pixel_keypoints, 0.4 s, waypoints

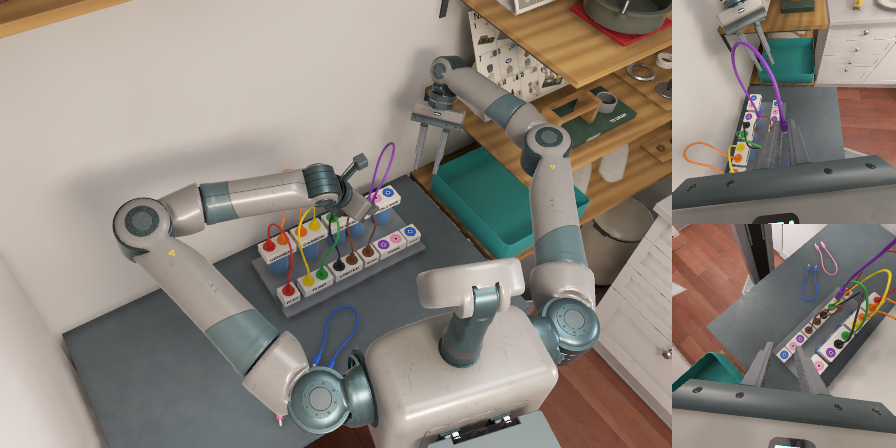R 242 -154 1705, -15 89 43, -94 -27 23, 40. L 77 -40 1478, 43 14 89, 70 58 -42, 13. Base. Camera 1559, 3 -62 -78

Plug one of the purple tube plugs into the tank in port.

R602344498596414487577401496 L538429518565438514559431510 B500500500
